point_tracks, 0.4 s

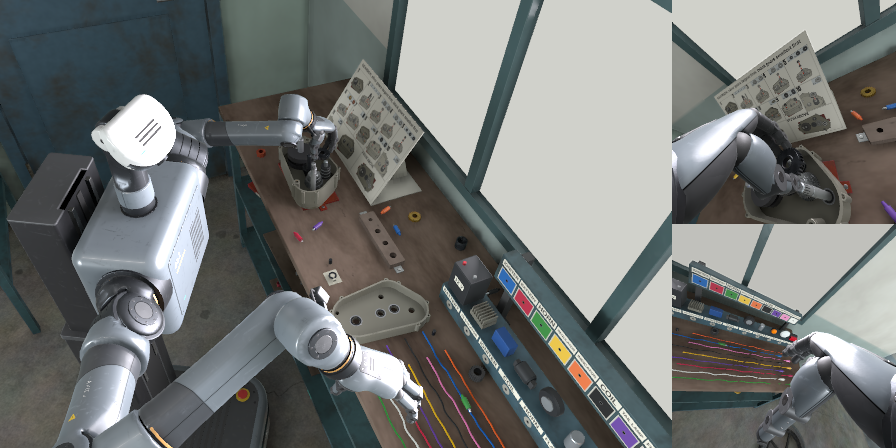R 61 270 907, -5 66 75, 99 10 -2, 96, tips 17 -13 122, 29 106 123, 6 107 125, -18 107 121. L -38 -215 1662, -5 66 75, -68 53 -51, 36, tips 16 -16 124, 25 -69 125, 6 -69 125, -14 -42 56. Base. Camera 1303, 5 -66 -75
0: (381.2, 355.1, 0.817)
1: (336.9, 387.7, 0.908)
2: (409.0, 395.5, 0.905)
3: (0.017, -0.013, 0.122)
4: (0.029, 0.106, 0.123)
5: (0.006, 0.107, 0.125)
6: (-0.018, 0.107, 0.121)
10: (323.4, 117.0, 1.572)
11: (315.4, 154.2, 1.647)
12: (328.7, 145.3, 1.676)
13: (0.016, -0.016, 0.124)
14: (0.025, -0.069, 0.125)
15: (0.006, -0.069, 0.125)
16: (-0.014, -0.042, 0.056)
base: (0.000, 0.000, 0.000)

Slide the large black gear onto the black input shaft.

0: (381.1, 354.9, 0.817)
1: (336.9, 387.7, 0.908)
2: (409.0, 395.4, 0.905)
10: (311.7, 107.7, 1.623)
11: (306.1, 142.8, 1.703)
12: (316.3, 136.9, 1.723)
13: (0.017, -0.032, 0.122)
14: (0.025, -0.060, 0.123)
15: (0.006, -0.062, 0.123)
16: (-0.013, -0.042, 0.056)
